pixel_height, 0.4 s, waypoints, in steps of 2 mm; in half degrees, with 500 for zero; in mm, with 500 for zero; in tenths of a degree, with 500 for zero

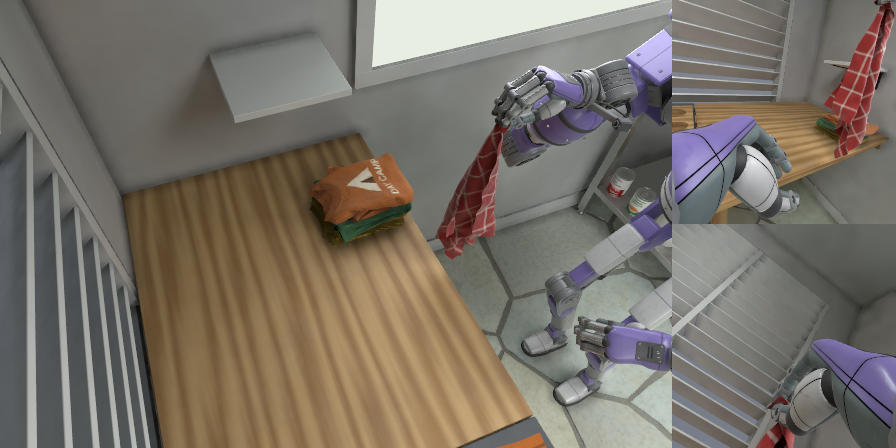R 284 556 664, -82 50 -29, -47 -87 -16, 0, tips 17 39 123, 21 52 124, 4 45 125, -12 47 121. L 481 861 448, -20 70 69, 98 17 11, 24, tips 15 -28 125, 21 -66 125, 4 -66 125, -12 -66 122. Base. Camera 1823, 0 78 62, 100 0 0

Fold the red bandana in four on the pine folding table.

Rt500512496i499493497m500497498r500500500 L592322481500500500501t500501500i500499500m500500500 B500500500
